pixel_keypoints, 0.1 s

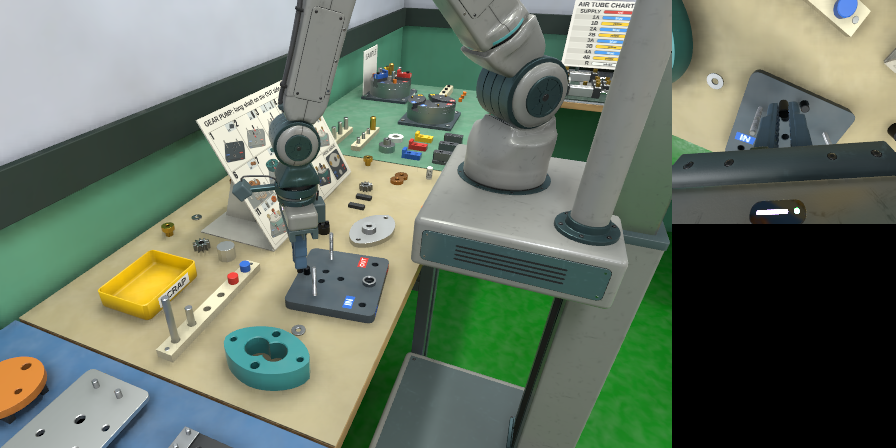R -65 61 808, 0 85 52, -25 -50 83, 11. Base. Camera 550, 0 -85 -52

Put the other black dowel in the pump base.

R494459514497552516493541510 B500500500
